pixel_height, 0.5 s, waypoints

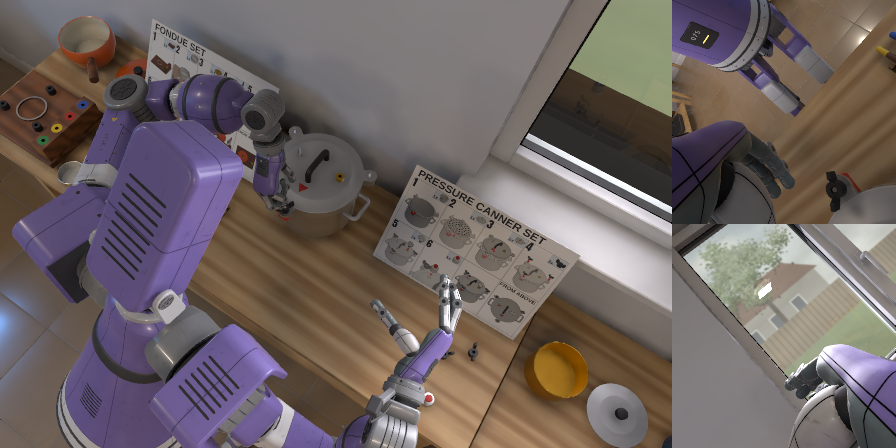R 161 822 282, -26 7 96, 92 -27 27, 96, tips 15 -12 123, 21 106 124, 4 106 125, -13 107 122. L -64 1056 607, 49 86 13, 43 -37 82, 38, tips 15 -20 124, 24 -74 126, 6 -73 125, -10 -40 66. Base. Camera 1335, 4 90 44, 100 -5 0

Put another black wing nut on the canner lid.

R411294512500500500500 L285189279500500500499t501500500i500500500m500500500r500500500 B512457472
